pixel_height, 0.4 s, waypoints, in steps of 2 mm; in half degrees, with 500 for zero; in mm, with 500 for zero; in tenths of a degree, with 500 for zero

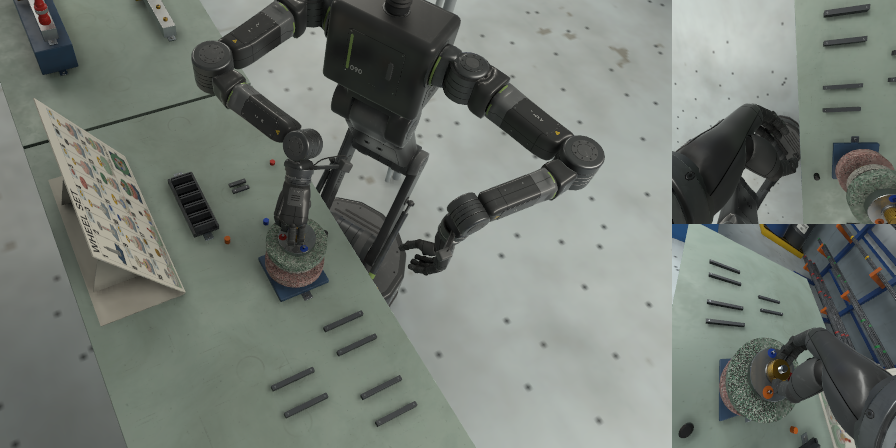R 51 1257 825, 1 100 0, -12 0 -99, 29, tips 14 25 124, 24 69 125, 6 68 125, -10 41 58, -21 40 53. L 315 1247 769, -68 66 32, -56 -75 34, 40, tips 15 -19 124, 21 -74 125, 4 -75 125, -12 -75 122, -28 -77 109. Base. Camera 2294, 9 82 56, 99 -11 0

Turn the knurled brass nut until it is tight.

R297231518501599501486t502505499i500498499m500499499r499502500l500501499 L408256523500501500499t500500500i500501500m500500500r500500500l500500500 B500500500
